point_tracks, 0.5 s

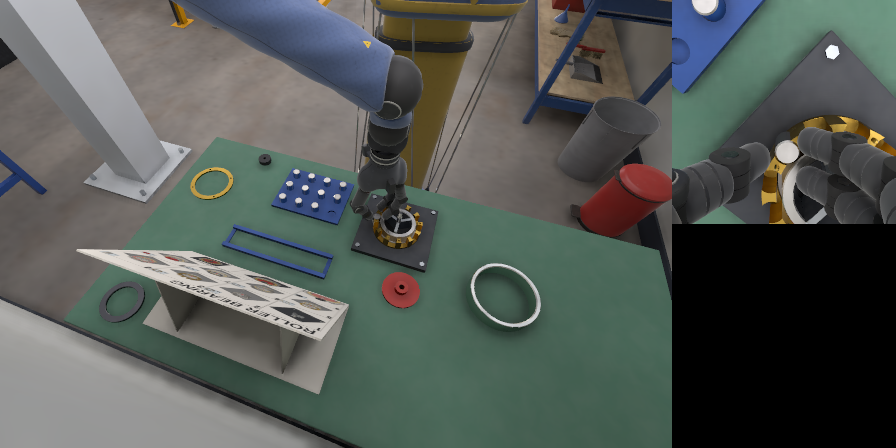R 102 -33 793, 2 56 83, 94 -30 18, 18, tips 0 -21 177, 15 19 178, -15 20 179. Base. Camera 707, 0 -56 -83
0: (380.5, 177.2, 0.694)
1: (368.8, 212.1, 0.790)
2: (382.8, 207.6, 0.797)
3: (0.000, -0.021, 0.177)
4: (0.015, 0.019, 0.178)
5: (-0.015, 0.020, 0.179)
base: (0.000, 0.000, 0.000)

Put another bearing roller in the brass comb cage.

0: (374.2, 168.1, 0.687)
1: (362.7, 204.3, 0.783)
2: (377.7, 200.0, 0.789)
4: (0.015, 0.020, 0.178)
5: (-0.015, 0.021, 0.178)
